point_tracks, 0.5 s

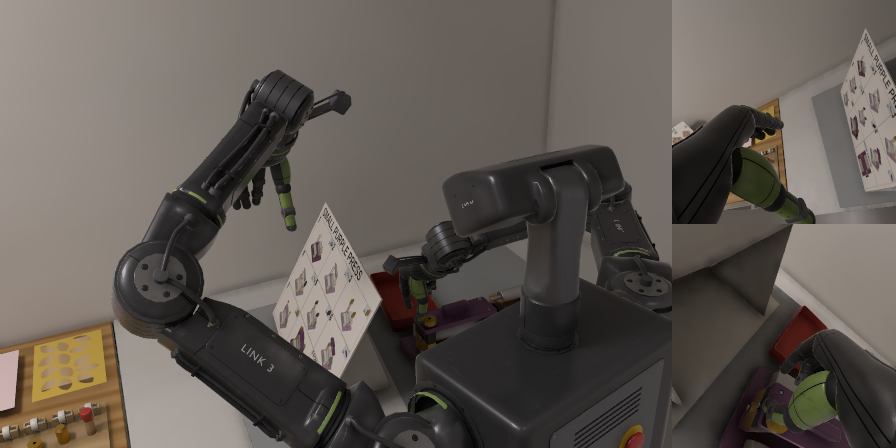R 156 169 1359, 7 89 45, -35 -40 85, 21, tips 19 23 124, 15 74 126, 6 44 74, -10 41 66, -21 39 59. L -100 -20 1051, 8 89 44, 57 33 -76, 96, tips 15 12 123, 21 -106 124, 4 -106 125, -13 -107 122, -28 -104 102. Base. Camera 912, -8 -89 -45
0: (413.3, 255.8, 1.305)
1: (418.9, 314.0, 1.341)
2: (409.6, 303.6, 1.376)
3: (0.019, 0.023, 0.124)
4: (0.015, 0.074, 0.126)
5: (0.006, 0.044, 0.074)
6: (-0.010, 0.041, 0.066)
7: (-0.021, 0.039, 0.059)
10: (259.9, 135.3, 0.997)
11: (289.4, 222.3, 1.007)
12: (251.7, 198.6, 1.094)
13: (0.015, 0.012, 0.123)
14: (0.021, -0.106, 0.124)
15: (0.004, -0.106, 0.125)
16: (-0.013, -0.107, 0.122)
17: (-0.028, -0.104, 0.102)
base: (0.000, 0.000, 0.000)

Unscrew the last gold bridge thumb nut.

0: (425.6, 259.8, 1.290)
1: (431.8, 319.5, 1.323)
2: (420.6, 307.1, 1.363)
3: (0.014, 0.016, 0.124)
6: (-0.010, 0.041, 0.067)
7: (-0.021, 0.039, 0.060)
10: (260.7, 135.0, 0.997)
11: (290.1, 222.1, 1.006)
12: (252.3, 198.3, 1.094)
base: (0.000, 0.000, -0.001)
